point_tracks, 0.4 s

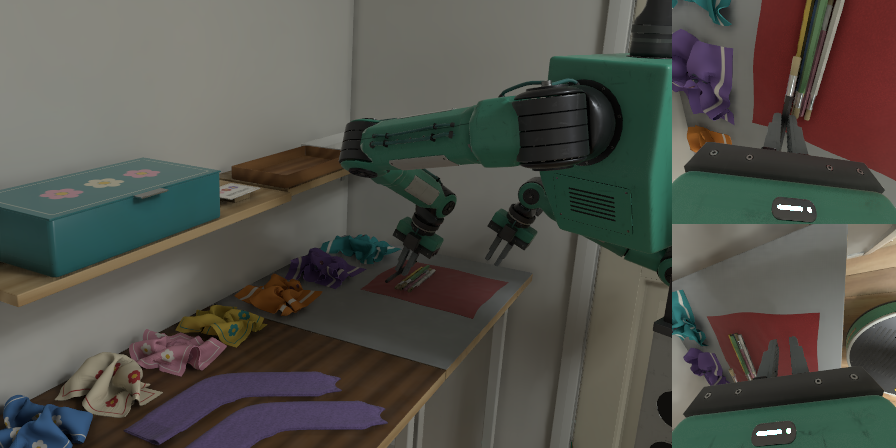R 411 89 1847, -38 80 47, 78 55 -30, 17. L 168 112 1787, -35 82 45, 79 52 -33, 10. Base. Camera 689, 3 -95 -30
0: (516.3, 220.5, 1.791)
1: (487.1, 253.3, 1.853)
2: (499.1, 261.3, 1.842)
10: (421.2, 228.3, 1.733)
11: (406.8, 270.6, 1.782)
12: (397.1, 264.2, 1.792)
base: (0.000, 0.000, 0.000)

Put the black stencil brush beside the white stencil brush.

0: (516.5, 220.1, 1.792)
1: (487.3, 253.0, 1.853)
2: (499.2, 261.0, 1.842)
10: (436.3, 226.0, 1.773)
11: (420.2, 266.4, 1.824)
12: (413.7, 262.1, 1.830)
